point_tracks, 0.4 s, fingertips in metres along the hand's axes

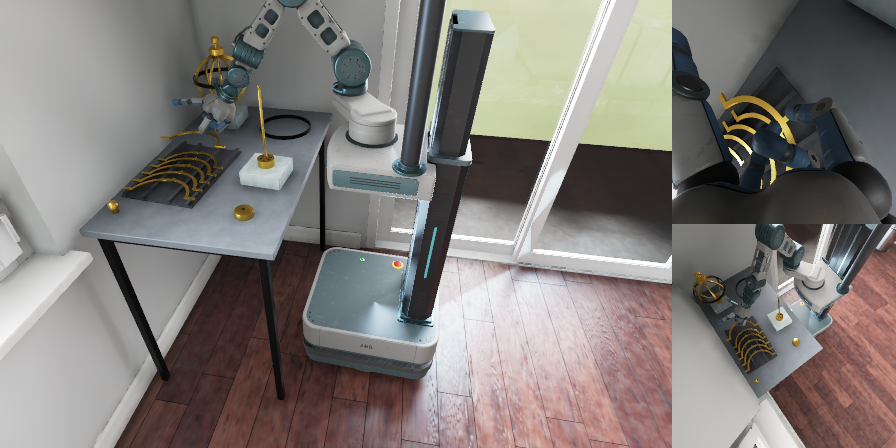R -447 -319 1387, -60 54 59, 76 61 21, 84, tips 0 -126 136, 15 0 157, 0 -23 99, -15 0 157. Base. Camera 1457, 2 -78 -62
0: (219.2, 104.8, 1.315)
1: (191.4, 119.6, 1.376)
2: (216.6, 139.6, 1.398)
3 thumb: (0.000, -0.126, 0.136)
4 index: (0.015, 0.000, 0.157)
5 middle: (0.000, -0.023, 0.099)
6 ring: (-0.015, 0.000, 0.157)
base: (0.000, 0.000, 0.000)

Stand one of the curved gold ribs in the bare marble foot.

0: (215.4, 83.4, 1.280)
1: (189.9, 100.5, 1.350)
2: (209.1, 123.1, 1.338)
4 index: (0.002, 0.000, 0.150)
6 ring: (-0.002, 0.000, 0.149)
